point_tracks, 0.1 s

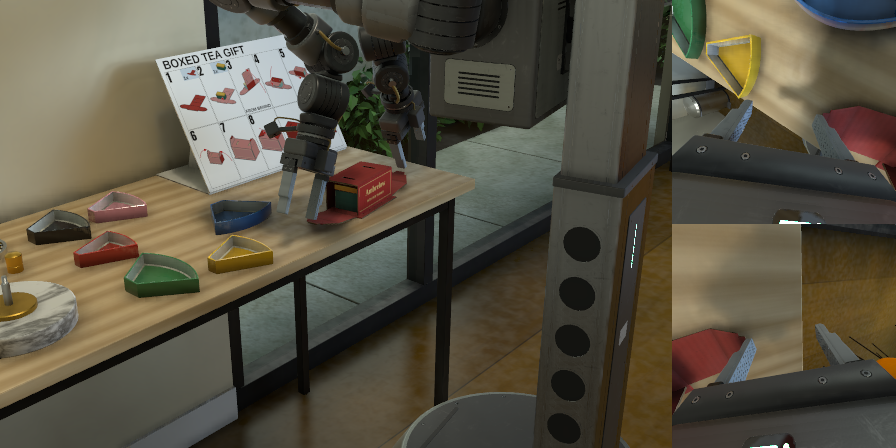R 163 -164 1864, 25 69 68, 49 -69 53, 84. L -68 -25 1541, -22 98 1, 51 10 86, 84. Base. Camera 624, -2 -92 -38
0: (398.5, 104.2, 1.783)
1: (399.0, 163.2, 1.837)
2: (419.9, 132.3, 1.892)
10: (311.7, 143.7, 1.539)
11: (312.5, 212.1, 1.585)
12: (280.9, 205.4, 1.496)
base: (0.000, 0.000, 0.000)

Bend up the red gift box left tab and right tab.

0: (399.1, 111.4, 1.790)
1: (400.7, 169.2, 1.847)
2: (421.2, 137.0, 1.900)
10: (311.2, 152.5, 1.543)
11: (310.6, 221.1, 1.586)
12: (279.4, 212.9, 1.497)
